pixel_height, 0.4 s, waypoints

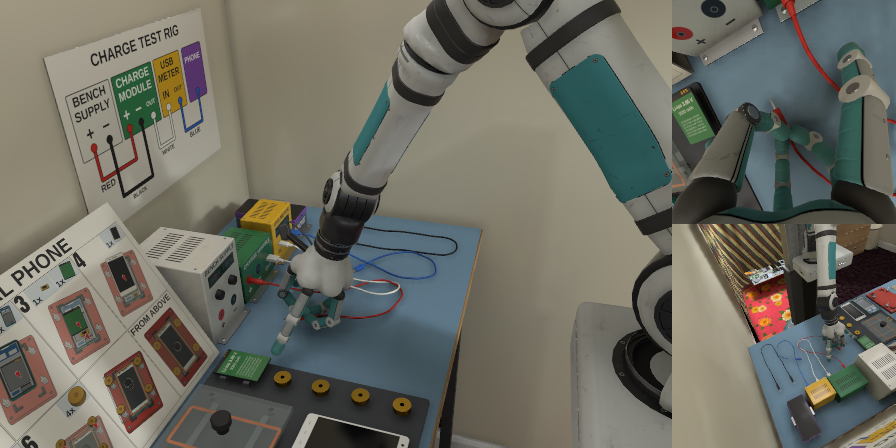R -79 626 773, -35 94 4, 93 35 -10, 2, tips 0 -2 128, 90 -30 145, 9 9 132, -9 8 133, -95 -31 143. Base. Camera 647, -2 50 87, 100 4 0

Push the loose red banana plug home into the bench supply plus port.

R302298060500500499498t500503498i501500499m494496494r507494493l495498496 B500500500
